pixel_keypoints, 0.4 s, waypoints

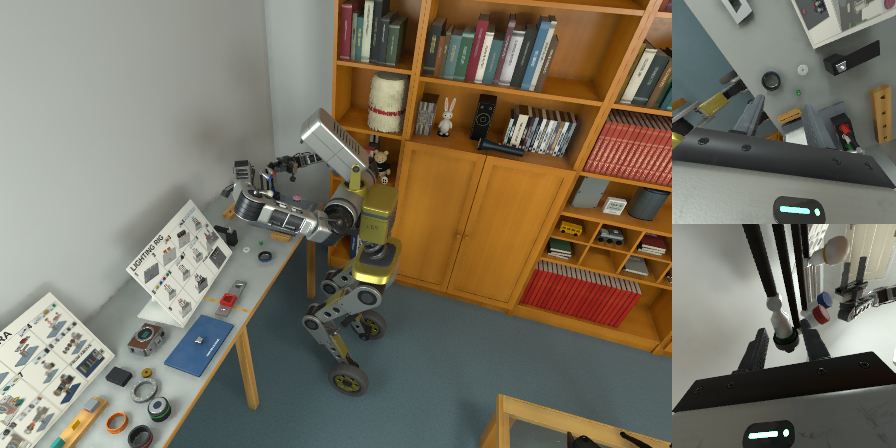R -316 -274 1977, -66 29 -69, 73 44 -52, 46. L -356 -43 1621, -3 78 62, -50 -55 67, 53. Base. Camera 1227, 3 -78 -62

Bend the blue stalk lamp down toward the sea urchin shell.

R454407498431416503440424504 B500500500
